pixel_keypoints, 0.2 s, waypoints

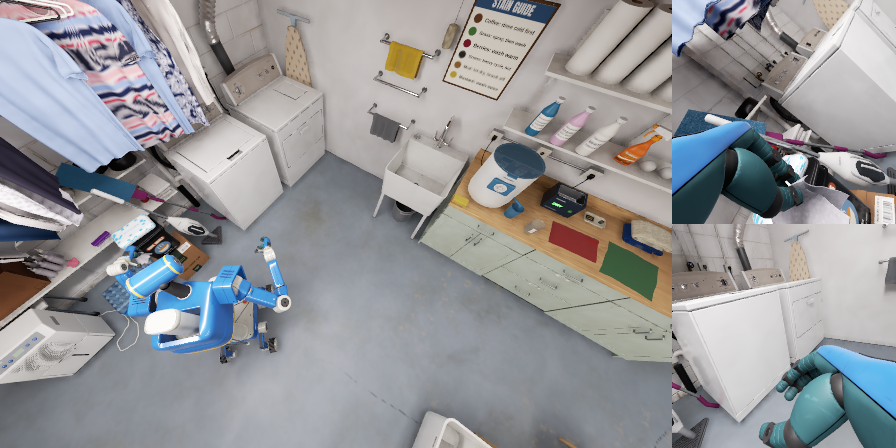R -573 146 1692, -74 11 66, 28 -84 46, 40, tips 15 19 124, 21 74 125, 4 74 125. L -1345 189 1534, -22 14 97, 18 98 -10, 0, tips 14 -31 125, 22 -46 124, 3 -46 126. Base. Camera 2350, 1 -48 -88

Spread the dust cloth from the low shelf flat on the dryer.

R432526500t500500500i500500500m500500501 L292539501304542501304537501t503477492i497511495m501506497 B534451522
